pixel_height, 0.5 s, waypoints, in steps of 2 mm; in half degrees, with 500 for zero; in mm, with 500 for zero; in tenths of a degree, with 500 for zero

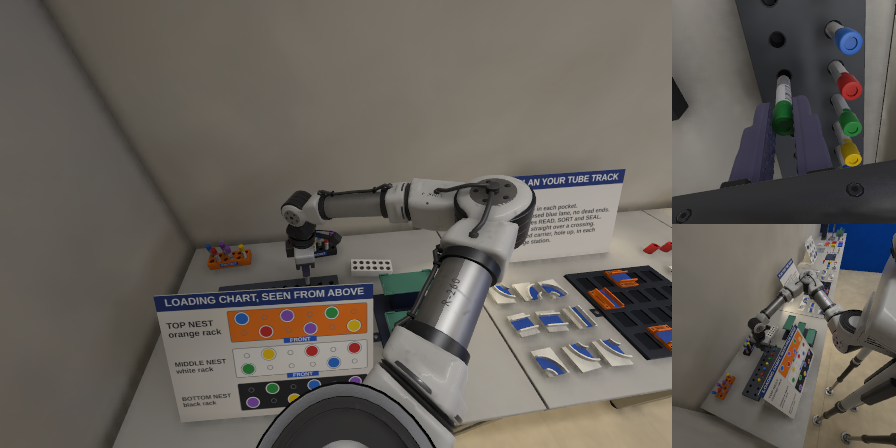R -87 555 415, -2 100 -1, 17 0 -99, 15. Base. Camera 1465, 0 67 74, 100 0 0

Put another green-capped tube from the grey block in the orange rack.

R280244487500500499496 B500500500
